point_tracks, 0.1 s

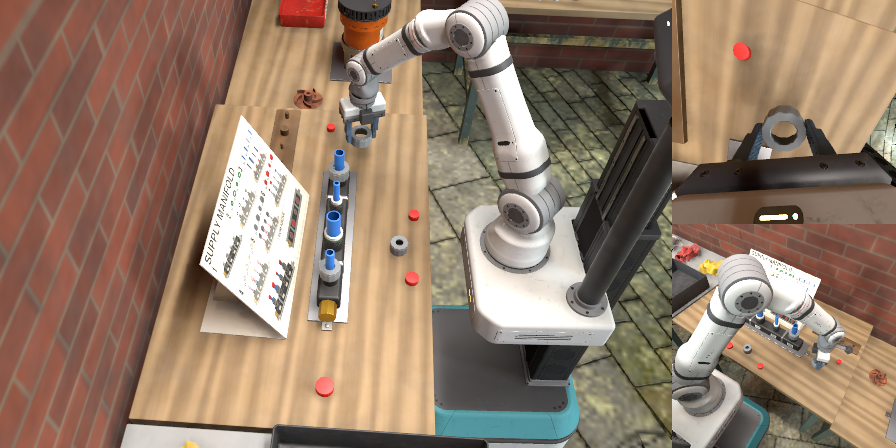R 67 -238 1744, -1 62 78, 96 -21 17, 58. Base. Camera 1276, 1 -63 -78
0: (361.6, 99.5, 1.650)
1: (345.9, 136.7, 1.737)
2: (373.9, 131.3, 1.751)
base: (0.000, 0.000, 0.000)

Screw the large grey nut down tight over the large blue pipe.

0: (363.6, 95.1, 1.598)
1: (349.0, 135.0, 1.683)
2: (374.1, 126.9, 1.702)
